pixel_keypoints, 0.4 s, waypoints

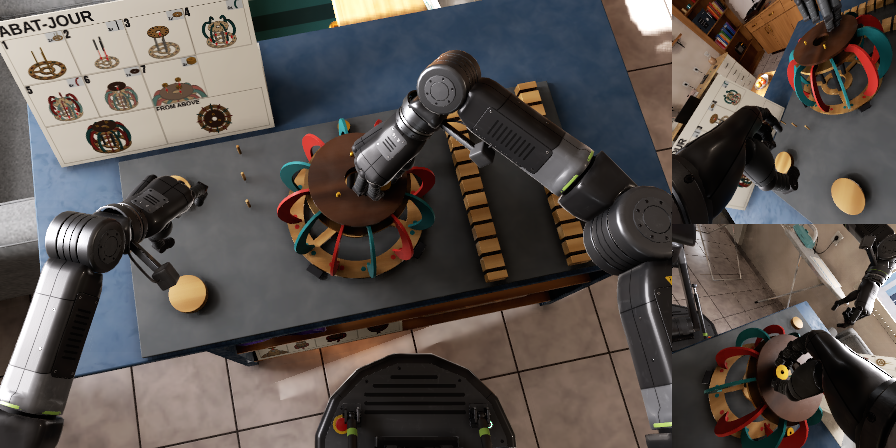R 75 -64 1011, 1 26 96, -81 57 -15, 17, tips 16 30 125, 24 61 126, 7 63 126, -10 40 63, -21 40 57. L -235 -3 992, 1 27 96, -54 81 -22, 41, tips 16 -9 117, 15 -86 118, 6 -43 74, -10 -41 66, -22 -39 59. Base. Camera 1165, -1 -27 -96

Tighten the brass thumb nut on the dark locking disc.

R552397500554438497540438503t500510497i499496499m500495498r500500496l500501497 L328461500336521499361471500t501499499i500500500m500500499r500500500l500500500 B500500500
